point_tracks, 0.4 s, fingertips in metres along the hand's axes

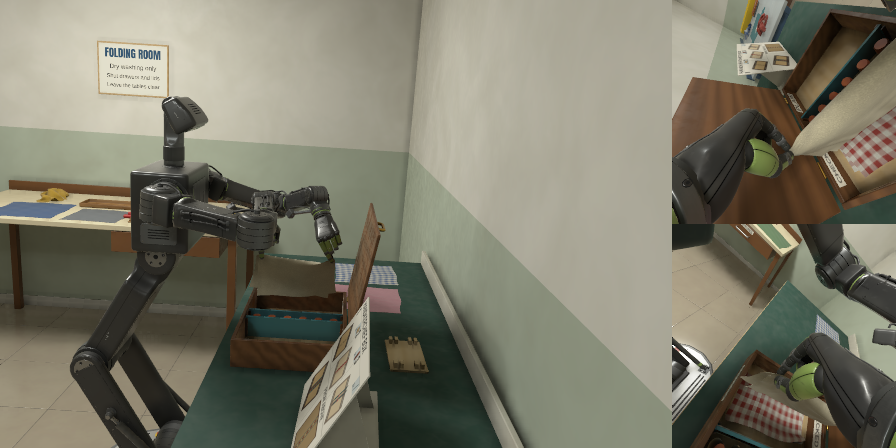R -241 99 1900, -5 97 23, 1 -23 97, 0, tips 15 39 124, 17 52 124, 6 45 63, -10 43 56, -22 41 51. L -16 113 1900, 34 91 22, 1 -24 97, 0, tips 16 -40 123, 16 -55 124, 6 -45 63, -10 -43 56, -22 -42 51. Base. Camera 777, 6 -97 -23
0: (261.9, 217.6, 1.872)
1: (260.7, 254.3, 1.890)
2: (261.6, 252.5, 1.910)
3 thumb: (0.015, 0.039, 0.124)
4 index: (0.017, 0.052, 0.124)
5 middle: (0.006, 0.045, 0.063)
6 ring: (-0.010, 0.043, 0.056)
7 little: (-0.022, 0.041, 0.051)
10: (317.6, 224.0, 1.873)
11: (330.3, 256.7, 1.910)
12: (330.2, 258.5, 1.890)
13 thumb: (0.016, -0.040, 0.123)
14 index: (0.016, -0.055, 0.124)
15 middle: (0.006, -0.045, 0.063)
16 ring: (-0.010, -0.043, 0.056)
17 little: (-0.022, -0.042, 0.051)
base: (0.000, 0.000, 0.000)

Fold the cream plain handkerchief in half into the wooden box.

0: (262.1, 217.7, 1.871)
1: (260.9, 254.4, 1.890)
2: (261.8, 252.7, 1.909)
3 thumb: (0.017, 0.055, 0.118)
4 index: (0.019, 0.041, 0.120)
5 middle: (0.006, 0.044, 0.063)
6 ring: (-0.010, 0.042, 0.056)
7 little: (-0.021, 0.041, 0.052)
10: (317.9, 224.1, 1.872)
11: (330.5, 256.9, 1.909)
12: (330.4, 258.7, 1.889)
13 thumb: (0.017, -0.052, 0.118)
14 index: (0.018, -0.042, 0.119)
16 ring: (-0.011, -0.043, 0.056)
17 little: (-0.022, -0.041, 0.052)
base: (0.005, -0.088, 0.000)
